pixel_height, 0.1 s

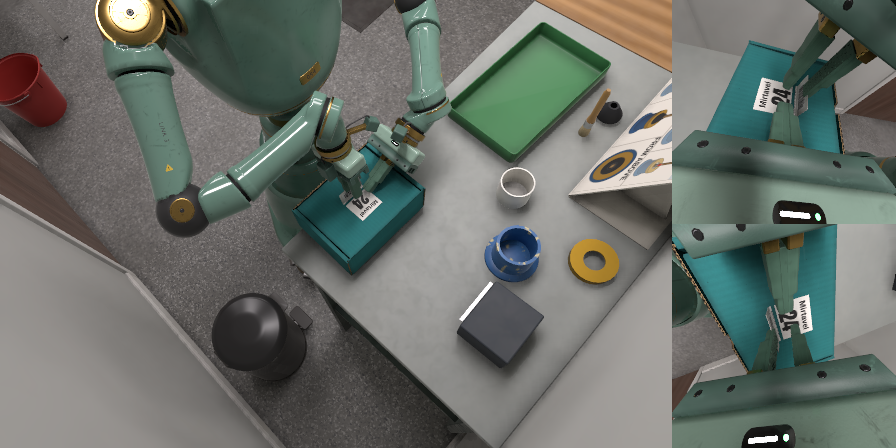R -83 927 473, 16 96 -21, 67 -26 -69, 20. L -46 947 489, -62 50 -60, -69 1 72, 0. Base. Camera 1053, -12 91 39, 99 13 0

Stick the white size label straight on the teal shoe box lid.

R351188126500500500500 L366187106 B500500500
